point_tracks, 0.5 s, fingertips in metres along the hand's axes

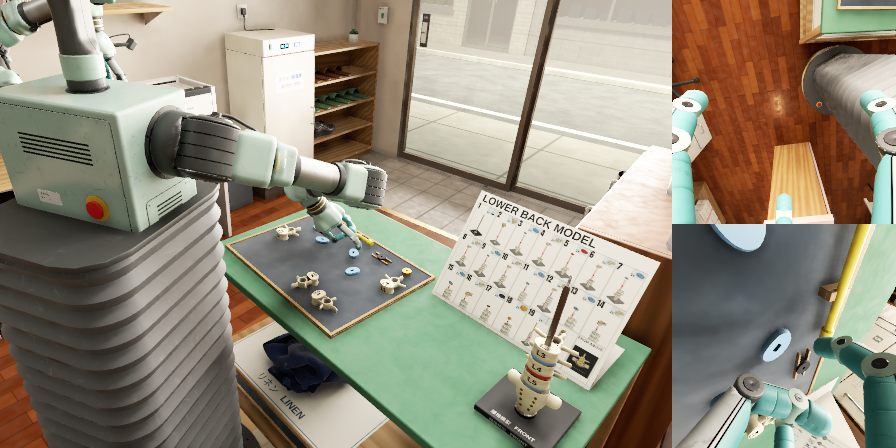R 40 56 1381, 56 67 48, 81 -55 -18, 55, tips 0 28 102, 34 19 147, -34 20 146. L -590 -330 1201, -3 87 49, 94 19 -28, 142, tips 0 82 147, 71 -41 147, -71 -41 147. Base. Camera 778, 3 -87 -49
0: (325.1, 214.3, 1.323)
1: (338.1, 249.2, 1.387)
2: (359.2, 235.2, 1.374)
3 thumb: (0.000, 0.028, 0.102)
4 index: (0.034, 0.019, 0.147)
5 middle: (-0.034, 0.020, 0.146)
10: (92.7, 43.4, 1.142)
11: (129.1, 97.0, 1.178)
12: (78.1, 89.7, 1.224)
13 thumb: (0.000, 0.082, 0.147)
14 index: (0.071, -0.041, 0.147)
15 middle: (-0.071, -0.041, 0.147)
base: (0.000, 0.000, 0.000)

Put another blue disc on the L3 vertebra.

0: (333.6, 225.5, 1.281)
1: (342.9, 255.6, 1.368)
2: (357.5, 234.7, 1.382)
4 index: (0.035, 0.019, 0.147)
5 middle: (-0.035, 0.019, 0.147)
10: (92.9, 43.4, 1.142)
11: (129.2, 97.0, 1.178)
12: (78.2, 89.6, 1.224)
